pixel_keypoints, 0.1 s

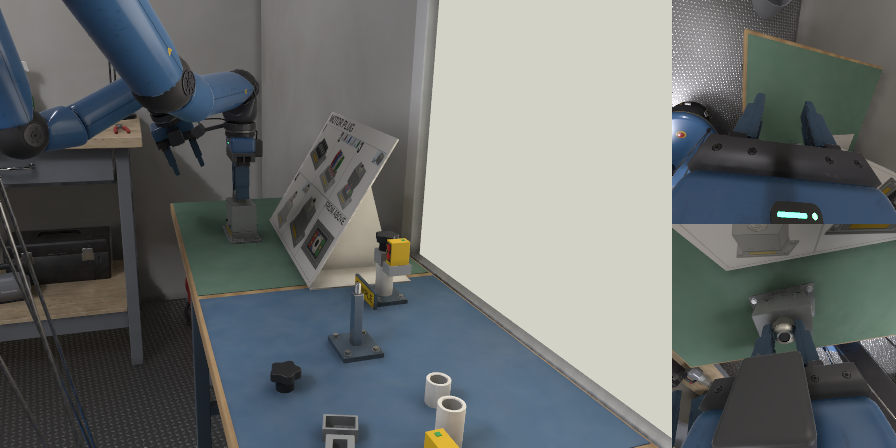R -209 -72 1282, -4 96 28, 30 28 -91, 31. L -363 -146 1430, 20 76 61, 92 -37 16, 52. Base. Camera 410, 3 -96 -29

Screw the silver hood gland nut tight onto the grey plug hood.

R404369500404447498405454502 L334347500
